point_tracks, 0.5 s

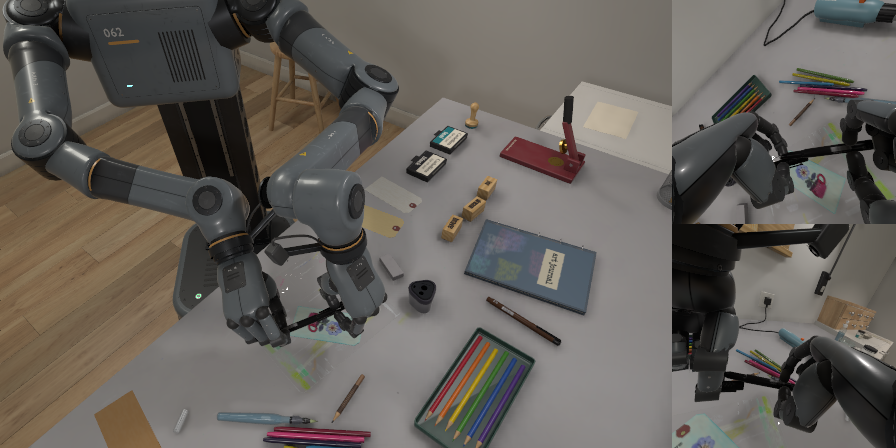R -78 166 687, 43 76 49, 1 53 -84, 0, tips 17 34 108, 25 55 108, 6 45 63, -14 43 57. L 3 136 720, -26 43 86, -67 -72 15, 0, tips 17 -35 107, 25 -53 108, 6 -45 63, -14 -43 57. Camera 696, -5 -70 -72
0: (239.7, 278.0, 0.629)
1: (283.1, 329.7, 0.696)
2: (282.0, 339.6, 0.679)
3: (0.017, 0.034, 0.108)
4: (0.025, 0.055, 0.108)
5: (0.006, 0.045, 0.063)
6: (-0.014, 0.043, 0.057)
10: (360.8, 286.5, 0.616)
11: (332.6, 305.5, 0.721)
12: (341.3, 315.1, 0.718)
13: (0.017, -0.035, 0.107)
14: (0.025, -0.053, 0.108)
15: (0.006, -0.045, 0.063)
16: (-0.014, -0.043, 0.057)

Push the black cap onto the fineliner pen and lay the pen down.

0: (240.0, 278.0, 0.629)
1: (283.4, 329.5, 0.696)
2: (282.3, 339.5, 0.679)
3: (0.020, 0.048, 0.101)
4: (0.024, 0.042, 0.100)
5: (0.006, 0.044, 0.063)
10: (356.3, 287.7, 0.614)
11: (328.7, 306.6, 0.719)
12: (337.3, 316.3, 0.716)
13: (0.019, -0.049, 0.100)
14: (0.023, -0.041, 0.100)
16: (-0.013, -0.042, 0.056)
